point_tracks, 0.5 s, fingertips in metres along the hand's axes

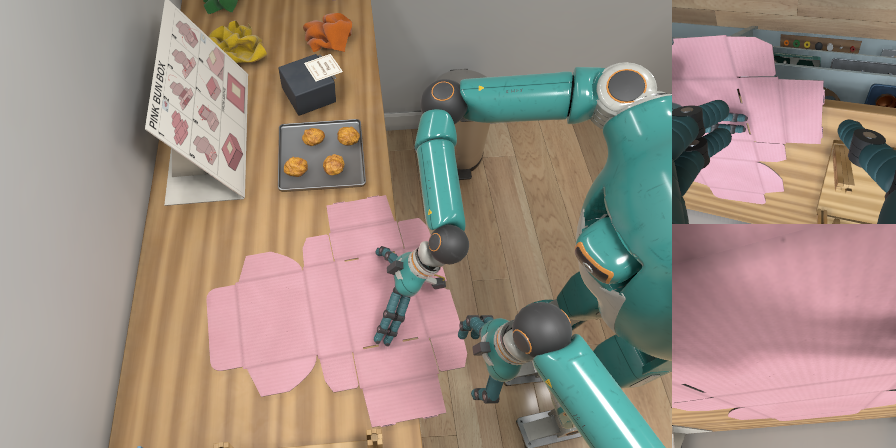R 87 153 1222, -50 49 71, -1 82 -57, 126, tips 0 -103 125, 12 102 128, -12 103 129. L 228 229 959, -16 39 91, 4 92 -39, 80, tips 0 50 146, 12 -48 146, -12 -48 146. Base. Camera 1115, -5 -54 -84
0: (410.4, 270.8, 1.137)
1: (375.4, 265.5, 1.264)
2: (377.8, 327.6, 1.180)
3 thumb: (0.000, -0.103, 0.125)
4 index: (0.012, 0.102, 0.128)
5 middle: (-0.012, 0.103, 0.129)
10: (503.6, 347.1, 0.850)
11: (477.2, 392.9, 0.940)
12: (469.2, 331.5, 0.979)
13 thumb: (0.000, 0.050, 0.146)
14 index: (0.012, -0.048, 0.146)
15 middle: (-0.012, -0.048, 0.146)
base: (0.000, 0.000, 0.000)

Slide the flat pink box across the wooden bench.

0: (416.1, 273.3, 1.144)
1: (383.9, 265.7, 1.274)
2: (380.9, 327.2, 1.192)
3 thumb: (0.000, -0.101, 0.126)
4 index: (0.012, 0.099, 0.130)
5 middle: (-0.012, 0.103, 0.128)
10: (503.3, 347.0, 0.851)
11: (477.0, 392.8, 0.940)
12: (469.0, 331.3, 0.979)
13 thumb: (0.000, 0.049, 0.145)
